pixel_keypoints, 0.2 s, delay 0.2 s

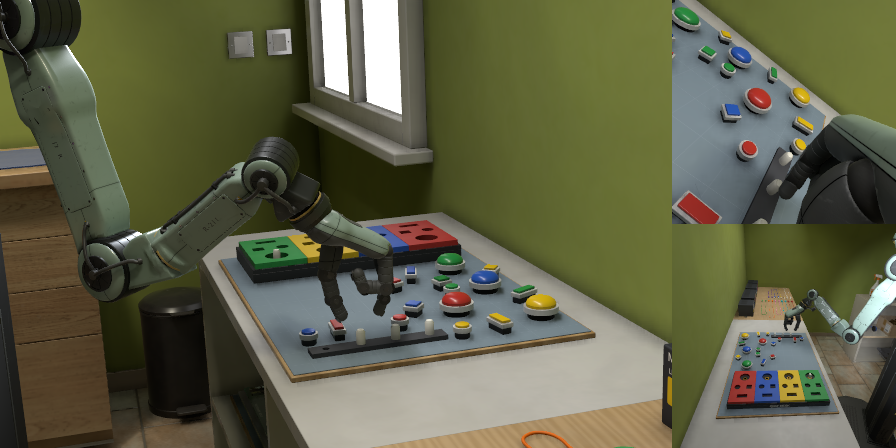R 36 125 1579, 6 97 24, 96 -12 24, 23, tips 19 26 149, 20 85 150, 8 52 90, -13 48 79. Base. Camera 572, -5 -97 -24

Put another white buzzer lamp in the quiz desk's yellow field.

R519531504513649504535643503t500506500i501491500m500499500r500500500 B500500500
